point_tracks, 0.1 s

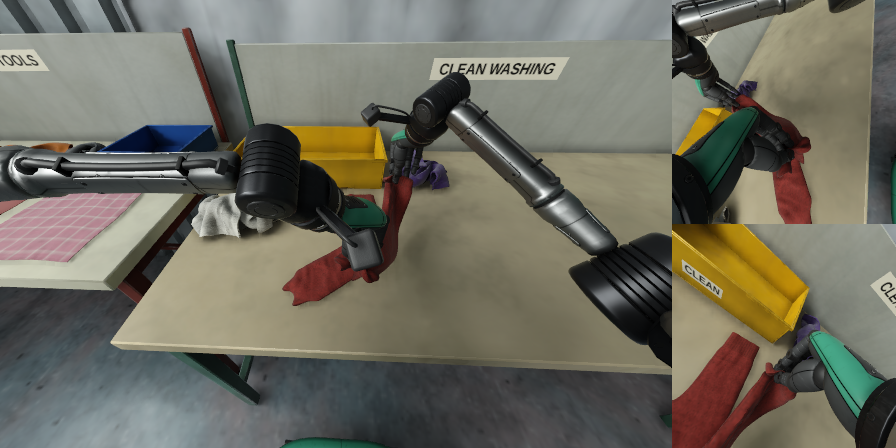R 145 -118 548, 0 72 69, 2 -69 72, 0, tips 15 38 126, 22 51 126, 5 52 126, -12 47 122, -28 49 109. L 42 57 366, 4 72 69, -79 45 -42, 0, tips 16 -38 125, 22 -52 126, 4 -49 126, -13 -47 122, -28 -49 109. Base. Head 3 32. Camera 1234, -1 -73 -68
0: (404.7, 124.6, 0.465)
1: (395.1, 177.1, 0.541)
2: (393.7, 172.7, 0.555)
3: (0.015, 0.038, 0.126)
4: (0.022, 0.051, 0.126)
5: (0.005, 0.052, 0.126)
6: (-0.012, 0.047, 0.122)
7: (-0.028, 0.049, 0.109)
10: (364.6, 199.6, 0.282)
11: (356.2, 261.0, 0.361)
12: (365.2, 254.6, 0.370)
13: (0.016, -0.038, 0.125)
14: (0.022, -0.052, 0.126)
15: (0.004, -0.049, 0.126)
16: (-0.013, -0.047, 0.122)
17: (-0.028, -0.049, 0.109)
base: (0.000, 0.000, 0.000)
head: (0.050, 0.550)

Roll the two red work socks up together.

0: (397.9, 131.5, 0.479)
1: (389.4, 181.8, 0.555)
2: (388.2, 177.3, 0.570)
3: (0.017, 0.062, 0.117)
4: (0.020, 0.039, 0.121)
5: (0.005, 0.045, 0.123)
6: (-0.012, 0.048, 0.122)
7: (-0.028, 0.050, 0.109)
10: (356.0, 206.1, 0.297)
11: (349.6, 263.8, 0.376)
12: (358.5, 257.6, 0.384)
13: (0.017, -0.058, 0.117)
14: (0.021, -0.041, 0.122)
15: (0.005, -0.042, 0.123)
